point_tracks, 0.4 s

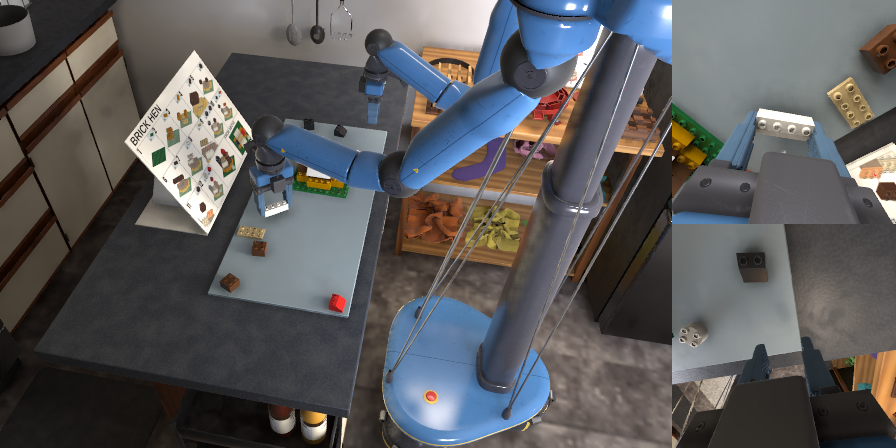R 110 -322 1632, -2 71 71, 19 -69 70, 41. L -156 -49 1401, -2 71 71, -87 33 -36, 62. Base. Camera 1910, 2 -71 -71
0: (375.2, 77.2, 1.547)
1: (371.0, 119.5, 1.611)
2: (373.9, 107.8, 1.653)
10: (270.2, 166.6, 1.316)
11: (258.0, 208.9, 1.386)
12: (287.9, 198.5, 1.415)
base: (0.000, 0.000, 0.000)

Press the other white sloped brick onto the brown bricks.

0: (375.3, 77.2, 1.547)
1: (371.1, 119.5, 1.611)
2: (374.0, 107.8, 1.653)
10: (284.6, 136.5, 1.311)
11: (272.5, 178.3, 1.387)
12: (300.6, 172.8, 1.404)
